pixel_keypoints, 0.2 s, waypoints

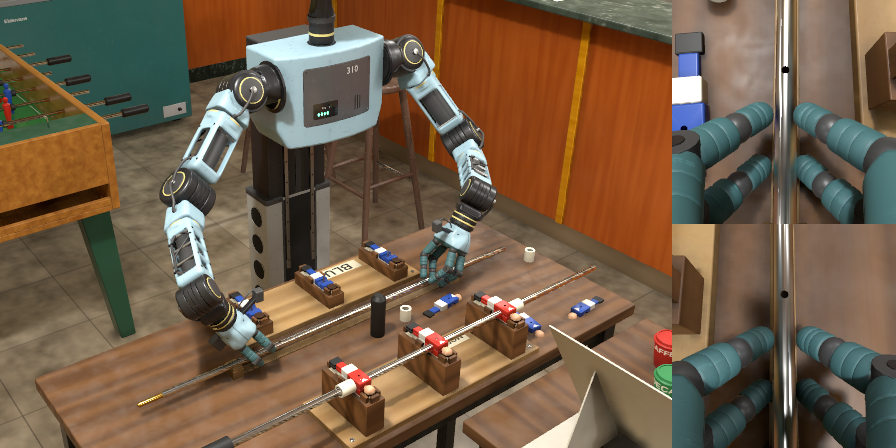R -154 260 1725, 46 56 69, 60 38 -71, 12, tips 19 -13 131, 19 15 131, -19 14 131, -19 -14 131. L 227 125 1975, -46 88 9, -60 -38 70, 11, tips 19 13 131, 19 -14 131, -19 -16 131, -19 14 131. Base. Camera 1922, 0 -88 -48

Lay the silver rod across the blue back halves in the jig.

R393646500421683498428692502t500505500i500496500m500495500r500505500 L619511500592575498599581502t500495500i500505500m500504500r500495500 B500500500
